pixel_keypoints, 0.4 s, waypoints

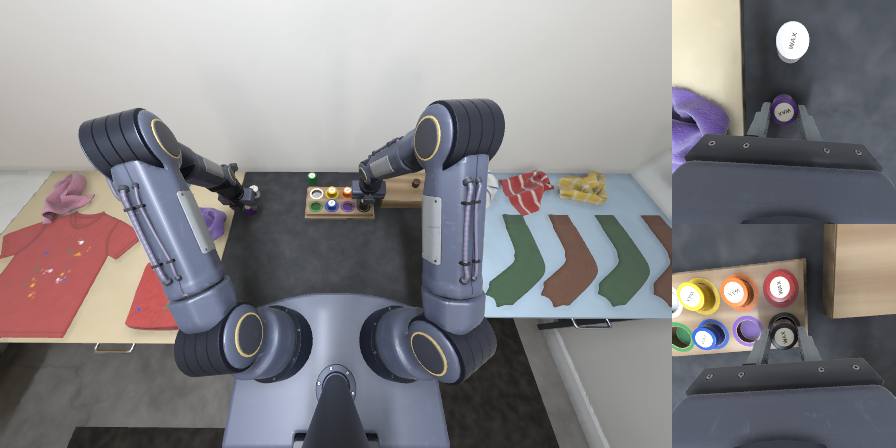R 107 -84 838, 0 31 95, 100 1 0, 37. L -337 -64 860, 0 30 95, 100 1 0, 37. Base. Head 0 60. Camera 1552, 0 -50 -87

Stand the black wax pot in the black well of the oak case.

R532446513521468511533468511 L399453500417474500406473500 B500500500
